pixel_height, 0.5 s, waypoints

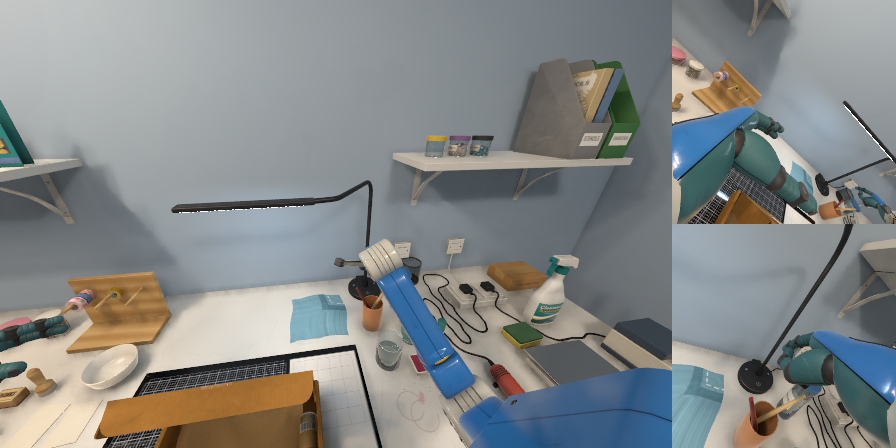R 88 419 562, -12 94 31, 31 -26 92, 0, tips 32 78 95, 29 110 122, 6 40 64. L -420 282 216, 81 14 57, 59 -24 -77, 96, tips 15 12 123, 21 -106 124, 4 -106 125. Base. Camera 650, 0 41 91, 100 0 0

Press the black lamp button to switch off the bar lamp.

R368288106441498485500t501500500i500501500m500500500 L034343368
